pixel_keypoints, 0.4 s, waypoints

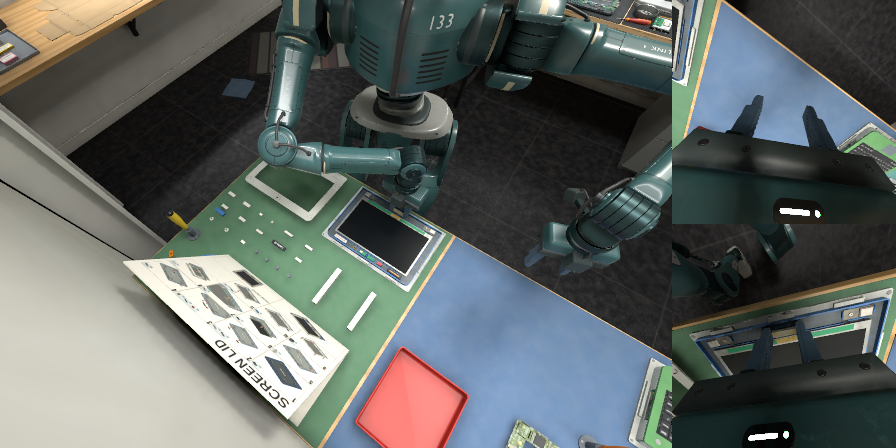R 183 -41 891, 5 47 88, 80 51 -32, 33. L 439 84 647, 5 48 88, 96 23 -18, 56. Base. Camera 802, -4 -47 -88

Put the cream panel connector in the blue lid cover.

R569443504559476498565481509 B500500500
